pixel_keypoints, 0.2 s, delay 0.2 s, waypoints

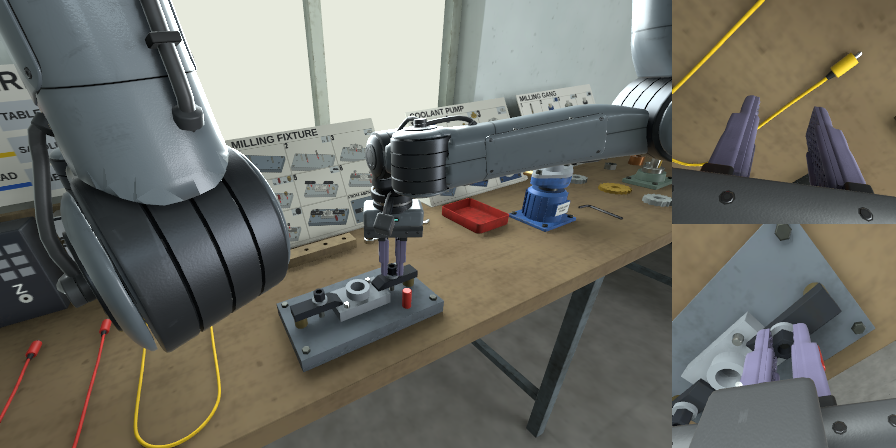R 102 77 570, 7 88 46, 99 -2 -13, 17. L -281 88 537, 8 89 45, 44 -44 78, 40. Base. Camera 414, -7 -89 -46

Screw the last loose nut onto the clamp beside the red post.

R555472500549555517560567482 L314481501352561501323590501 B500501500
